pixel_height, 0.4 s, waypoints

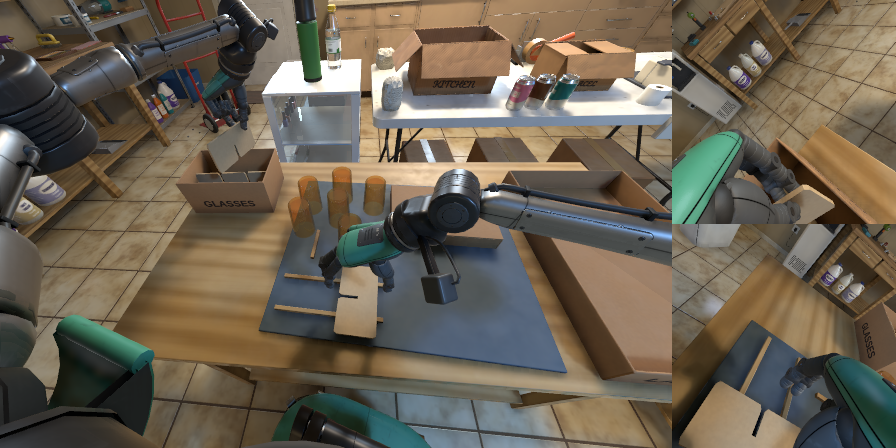R 17 391 201, -1 100 -2, -98 0 19, 84, tips 14 -3 124, 24 96 125, 7 97 125, -10 40 66, -22 39 59. L -253 277 580, 1 100 0, 92 -1 -38, 1, tips 15 -39 125, 24 -56 126, 6 -56 126, -10 -41 60, -21 -40 55. Base. Head 20 40. Camera 473, -4 76 65, 100 6 0

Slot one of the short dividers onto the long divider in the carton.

R357290050502495500499t500500500i500500500m500500499r500500500l500500500 L241125189500500500499t500494498i499503499m500502499r500500500l500500500 B500500500
